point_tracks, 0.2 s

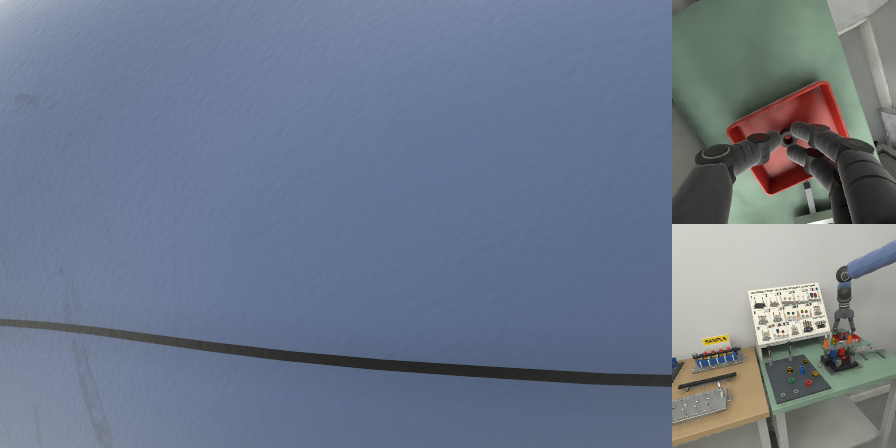R 207 251 634, 0 87 49, -12 48 -87, 8, tips 0 -15 176, 15 17 178, -15 14 177. Camera 1435, -2 -85 -53
0: (475.1, 322.1, 0.576)
1: (461.0, 370.6, 0.646)
2: (463.7, 384.7, 0.622)
3: (0.000, -0.015, 0.176)
4: (0.015, 0.017, 0.178)
5: (-0.015, 0.014, 0.177)

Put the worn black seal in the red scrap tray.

0: (473.7, 326.2, 0.580)
1: (460.3, 375.7, 0.647)
2: (462.2, 385.9, 0.630)
3: (0.000, -0.007, 0.173)
4: (0.015, 0.008, 0.175)
5: (-0.015, 0.011, 0.175)
